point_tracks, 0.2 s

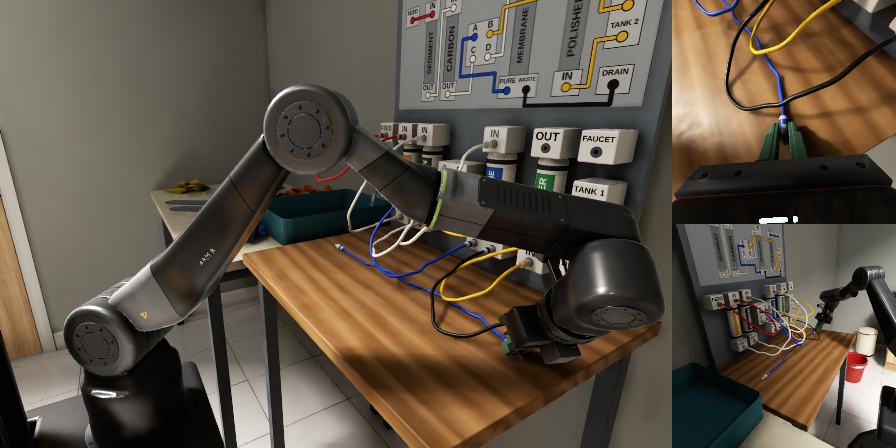R 281 190 591, -6 55 83, 99 -5 11, 13. Base. Camera 1171, -1 -96 -29
0: (558.5, 318.8, 0.491)
1: (505.8, 345.9, 0.589)
2: (525.5, 344.2, 0.593)
base: (0.000, 0.000, 0.000)

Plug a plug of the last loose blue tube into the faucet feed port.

0: (559.4, 320.9, 0.487)
1: (507.7, 347.7, 0.586)
2: (524.7, 346.2, 0.589)
